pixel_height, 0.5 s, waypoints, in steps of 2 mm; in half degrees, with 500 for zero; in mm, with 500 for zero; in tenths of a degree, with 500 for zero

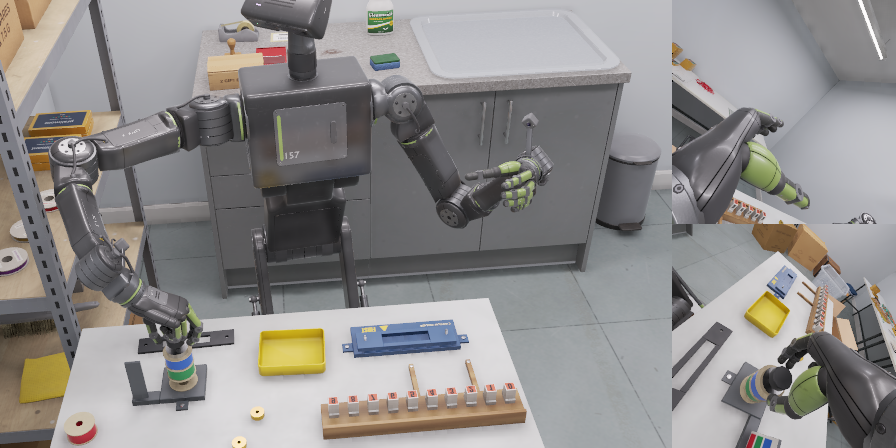R -344 1037 1093, -1 100 1, 100 1 7, 46, tips 15 16 124, 24 77 125, 6 77 125, -10 41 66, -22 39 60. L 274 795 1252, -90 -9 -42, -43 29 85, 96, tips 15 12 123, 21 -106 124, 4 -106 125, -13 -107 122, -28 -104 102. Base. Camera 2023, -2 58 82, 100 3 0

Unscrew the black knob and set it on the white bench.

R174336493499585500501t500499500i500501500m500500500r500500499l500500500 L488182613500500499500 B500499500
